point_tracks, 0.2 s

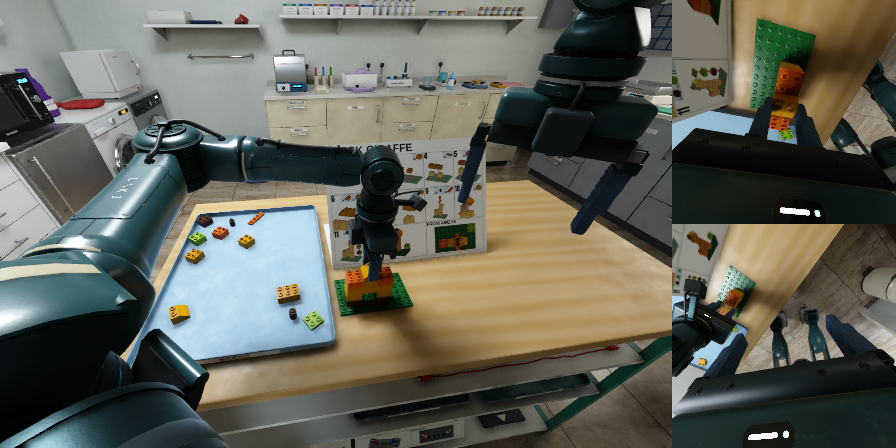R 218 -22 313, 0 81 59, 84 32 -43, 110. L 69 87 521, 1 81 59, 16 58 -80, 30. Base. Camera 482, 0 -81 -59
0: (571.4, 94.3, 0.242)
1: (460.5, 190.0, 0.341)
2: (586.1, 221.7, 0.284)
10: (374.9, 217.3, 0.450)
11: (373.3, 276.1, 0.501)
12: (366.6, 257.9, 0.541)
base: (0.000, 0.000, 0.000)

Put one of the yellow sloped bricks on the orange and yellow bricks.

0: (571.5, 93.5, 0.241)
1: (460.5, 189.5, 0.341)
2: (586.2, 221.1, 0.284)
10: (375.4, 217.3, 0.450)
11: (371.3, 270.3, 0.513)
12: (368.6, 263.1, 0.529)
